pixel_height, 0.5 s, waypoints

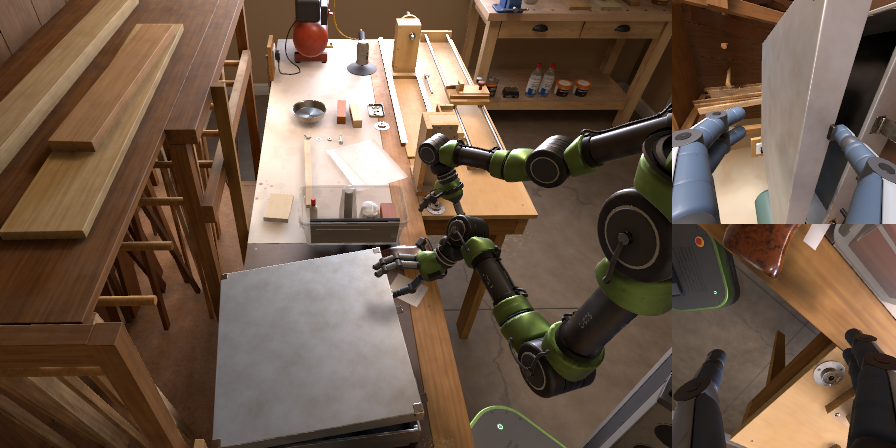R 350 1022 1098, 0 100 0, -73 0 69, 126, tips 0 -75 146, 12 74 147, -12 74 147. L 137 922 754, -91 38 -13, 38 92 5, 96, tips 0 63 144, 12 -50 146, -12 -50 146. Camera 1108, 1 69 72, 100 -1 0

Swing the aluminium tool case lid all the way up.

R441216085 L373250305498499513479t500498501i500510500m500510500
